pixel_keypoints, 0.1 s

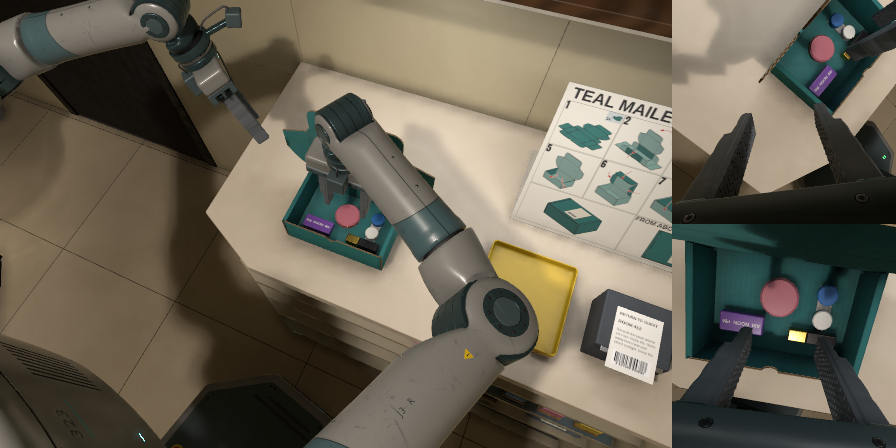R 21 -40 922, 3 41 91, 91 36 -20, 64. L -153 -187 892, 41 50 77, 38 67 -64, 60. Base. Camera 934, -9 -44 -89

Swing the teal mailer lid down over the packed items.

R514430473492463476531488478 L386283494429369494418335495 B500500500
